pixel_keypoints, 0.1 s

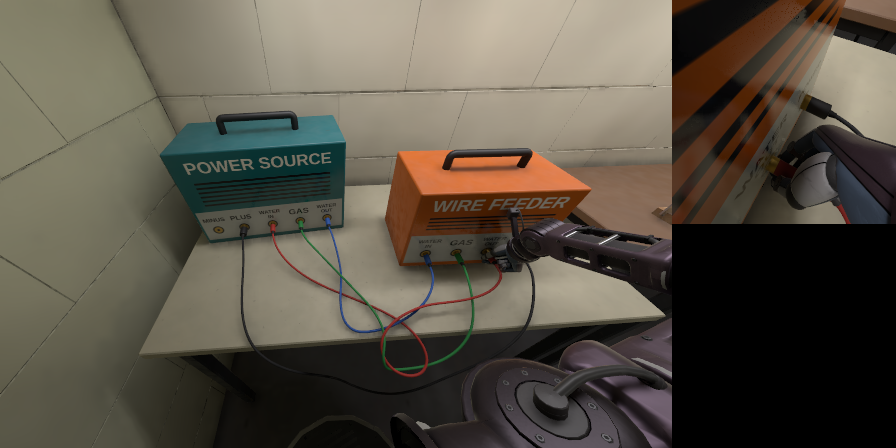R 427 99 643, -48 33 82, 88 27 40, 0, tips 15 39 102, 21 48 105, 4 38 101, -9 36 47, -18 35 43. Base. Head -24 43. Camera 1363, 0 -73 -68

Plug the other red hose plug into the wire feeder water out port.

R697535499t498493500i499503499m500513503r500499502l500499503 B500500500 E500501
